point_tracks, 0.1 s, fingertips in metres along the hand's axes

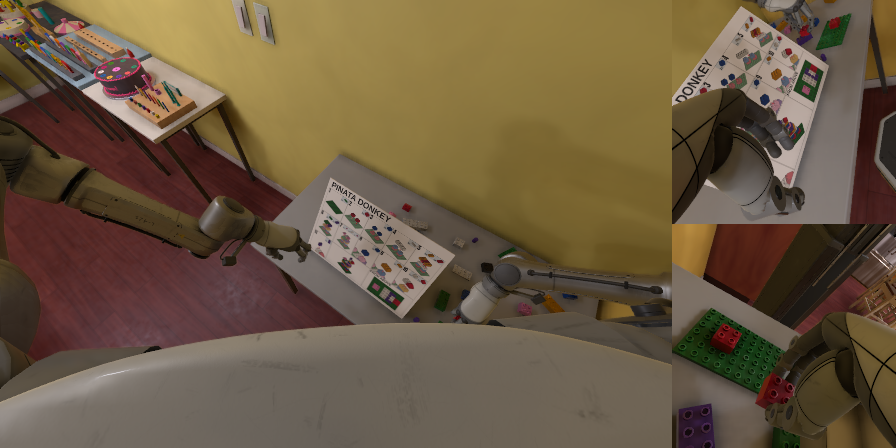R 380 284 728, 0 50 87, -73 60 -34, 25, tips 15 29 134, 26 70 136, 7 71 135, -11 46 60. L -133 95 698, 0 50 87, -100 6 -3, 42, tips 14 -22 134, 26 -80 135, 7 -80 135, -11 -43 71. Base. Camera 851, 0 -50 -87
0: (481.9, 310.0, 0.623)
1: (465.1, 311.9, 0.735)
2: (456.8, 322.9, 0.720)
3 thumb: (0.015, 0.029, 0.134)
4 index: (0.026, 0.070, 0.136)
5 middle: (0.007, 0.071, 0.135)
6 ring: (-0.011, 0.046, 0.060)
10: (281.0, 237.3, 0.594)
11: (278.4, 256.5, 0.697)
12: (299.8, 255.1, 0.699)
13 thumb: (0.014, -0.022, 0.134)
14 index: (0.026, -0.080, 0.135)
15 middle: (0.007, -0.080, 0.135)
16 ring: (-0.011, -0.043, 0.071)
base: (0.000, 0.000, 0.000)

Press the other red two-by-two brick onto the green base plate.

0: (475.1, 328.9, 0.617)
1: (457.5, 329.5, 0.727)
2: (452.4, 337.7, 0.715)
3 thumb: (0.018, 0.060, 0.123)
4 index: (0.023, 0.053, 0.130)
5 middle: (0.006, 0.056, 0.129)
10: (280.9, 237.3, 0.594)
11: (278.2, 256.4, 0.698)
12: (299.8, 255.0, 0.700)
13 thumb: (0.014, -0.021, 0.134)
